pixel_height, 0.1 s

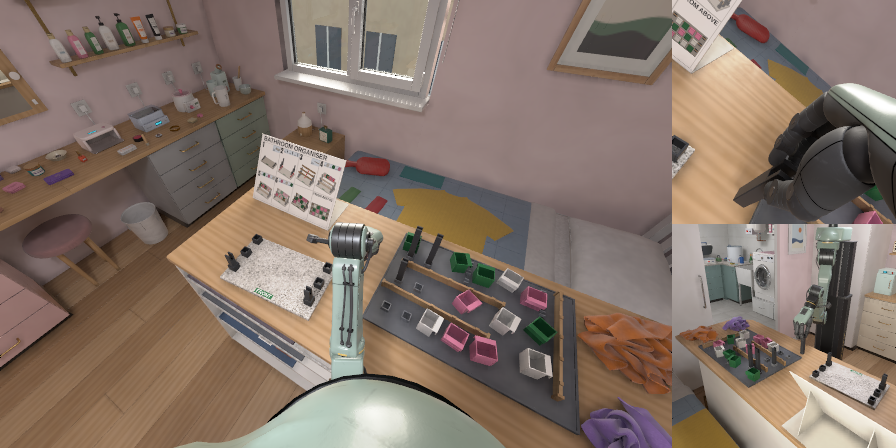R 66 639 459, 1 100 0, 45 -1 90, 15, tips 20 38 149, 30 73 150, 8 72 150, -13 51 68. Base. Camera 844, 0 73 68, 100 0 0

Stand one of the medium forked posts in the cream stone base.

R340256200500497501485t500513496i499494498m499492497r500499501
